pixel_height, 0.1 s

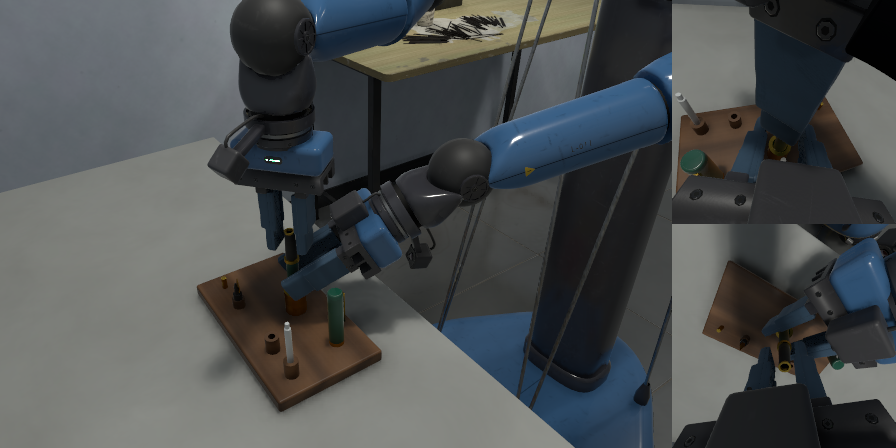R -61 352 522, 0 100 0, 96 0 -29, 24. L -60 404 522, -86 50 -14, -17 0 99, 36. Base. Camera 473, -2 54 84, 100 3 0

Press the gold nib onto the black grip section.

R289236121 L293273068 B500500500
